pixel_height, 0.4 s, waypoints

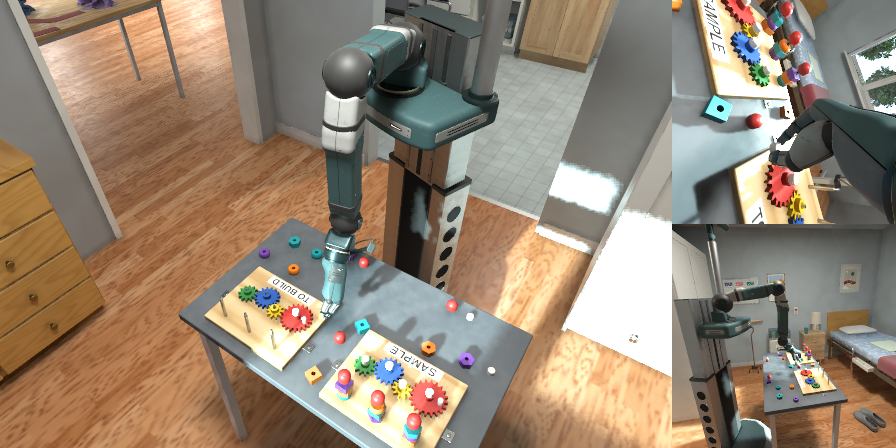R -40 949 728, -28 96 2, -6 0 -100, 5, tips 15 32 125, 15 60 126, 6 44 66. Base. Camera 1020, -1 67 74, 100 2 0

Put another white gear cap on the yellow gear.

R287300081500521500495t501512496i502489496m500501497 B500500500
